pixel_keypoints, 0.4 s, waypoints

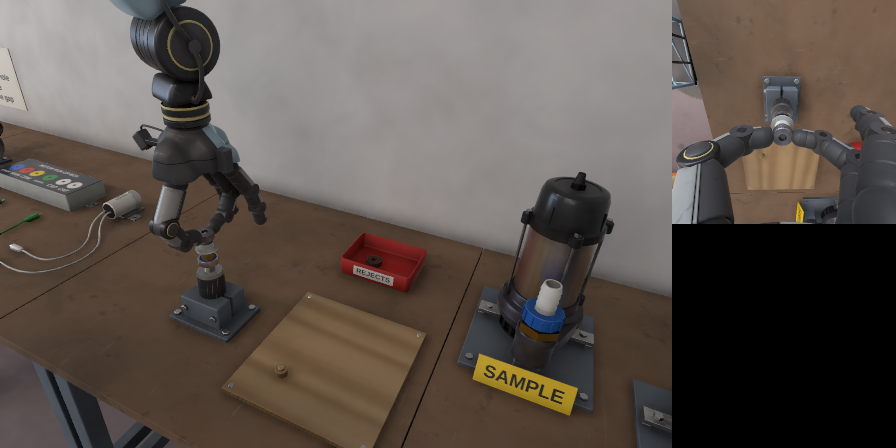R -198 17 681, -2 85 52, 48 -45 75, 21, tips 0 -25 157, 30 95 176, 0 19 160, -30 94 176. Camera 1274, 3 -87 -50

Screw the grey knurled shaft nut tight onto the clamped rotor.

R357407501361518516378514481t500506497i500501500m500489494r500500500
